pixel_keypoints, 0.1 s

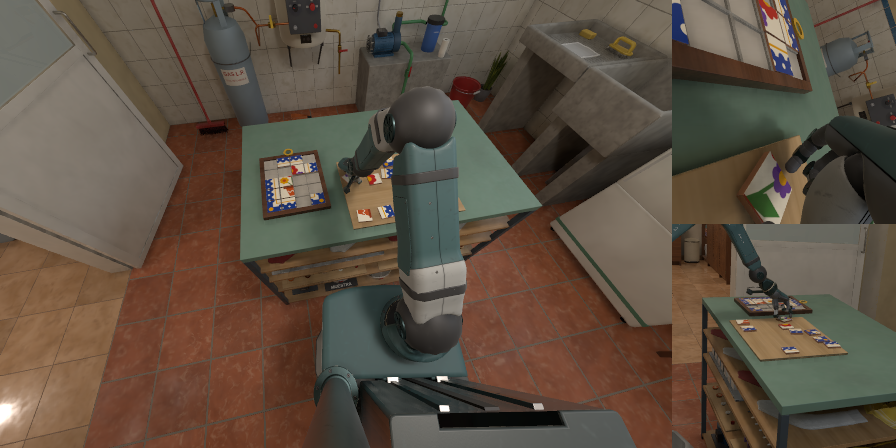R 64 -197 924, 30 26 92, -61 -69 39, 36, tips 15 13 111, 15 84 117, 7 45 62. Base. Camera 722, 0 -50 -87

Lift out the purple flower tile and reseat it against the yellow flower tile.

R506404492517432495510422490t500508499i501489498m499498510 B500500500
